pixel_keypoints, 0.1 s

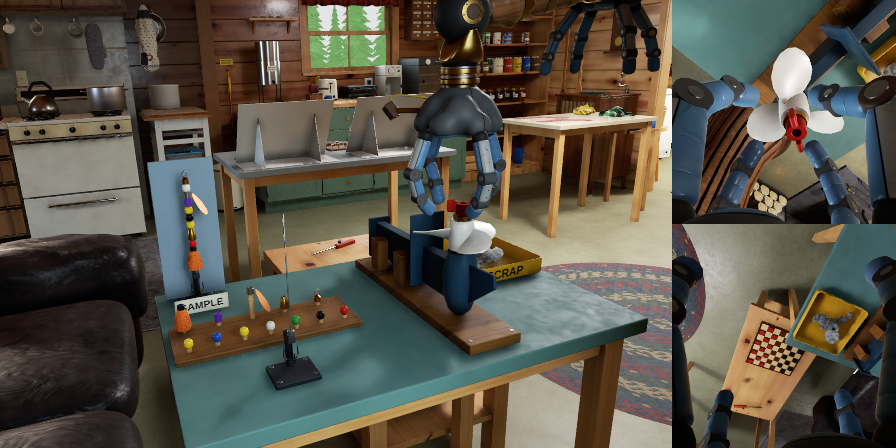R 535 -322 1066, 4 96 29, -100 4 0, 195, tips 0 -110 179, 109 0 179, 0 109 179, -109 0 179. L 193 -38 852, 3 96 29, -37 -26 89, 74, tips 0 47 179, 47 0 179, 0 -47 179, -48 0 179. Camera 439, -3 -96 -29

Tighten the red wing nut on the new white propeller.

R767168500813260500708265500 L621353501603456495634473508t500492500i491500500m500508500r508500500
